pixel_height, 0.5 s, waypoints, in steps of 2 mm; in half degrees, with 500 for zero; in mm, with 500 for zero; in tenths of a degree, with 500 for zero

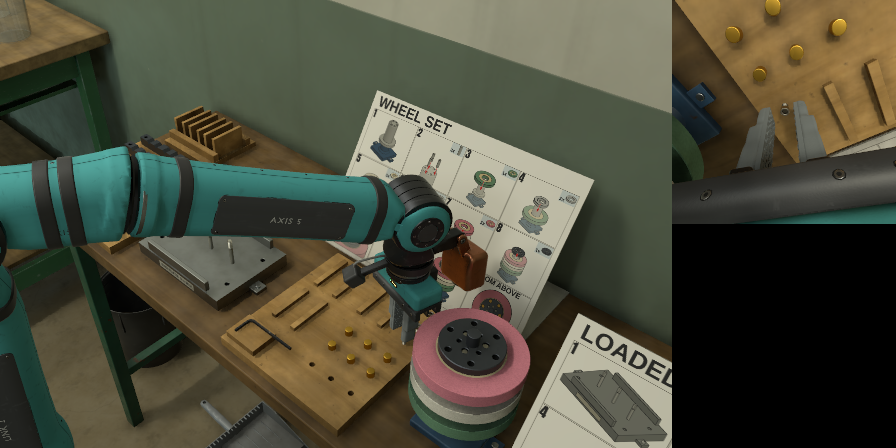R 102 766 701, 0 100 0, -50 0 86, 20. Base. Camera 1644, 0 62 78, 100 0 0

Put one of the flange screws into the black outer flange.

R401334430500500499500 B500500500
